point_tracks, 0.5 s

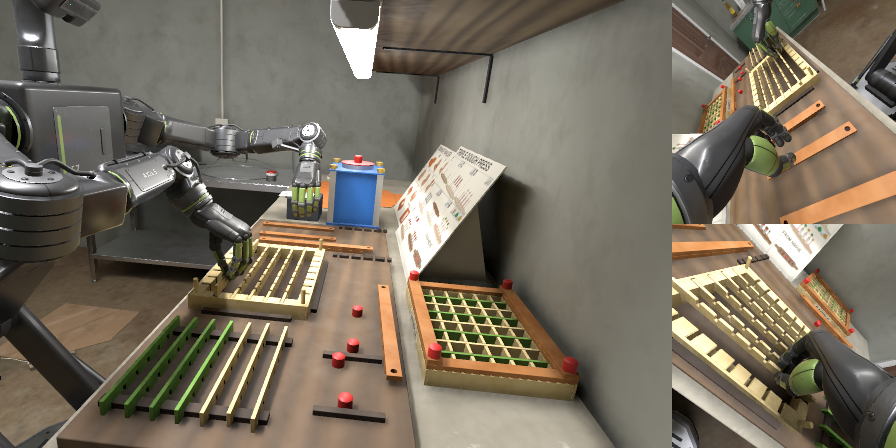R -206 89 805, -7 96 28, 99 4 11, 0, tips 15 39 124, 21 55 126, 4 53 125, -13 50 122, -27 51 110. L -101 -36 1140, -7 96 28, 7 -27 96, 17, tips 15 -31 124, 21 -63 126, 5 -63 126, -13 -63 121, -27 -66 109. Base. Camera 1232, 7 -96 -28
0: (229.7, 209.4, 0.772)
1: (224.7, 268.5, 0.804)
2: (235.3, 268.8, 0.807)
3: (0.015, 0.039, 0.124)
4: (0.021, 0.055, 0.126)
5: (0.004, 0.053, 0.125)
6: (-0.013, 0.050, 0.122)
7: (-0.027, 0.051, 0.110)
10: (300.4, 166.8, 1.106)
11: (299.6, 208.3, 1.157)
12: (297.6, 211.6, 1.122)
13: (0.015, -0.031, 0.124)
14: (0.021, -0.063, 0.126)
15: (0.005, -0.063, 0.126)
16: (-0.013, -0.063, 0.121)
17: (-0.027, -0.066, 0.109)
base: (0.000, 0.000, 0.000)

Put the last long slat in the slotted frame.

0: (228.3, 215.8, 0.772)
1: (223.9, 274.1, 0.807)
2: (234.3, 274.2, 0.809)
3: (0.015, 0.048, 0.121)
4: (0.020, 0.048, 0.123)
5: (0.004, 0.051, 0.124)
6: (-0.012, 0.048, 0.121)
15: (0.005, -0.063, 0.125)
17: (-0.027, -0.065, 0.109)
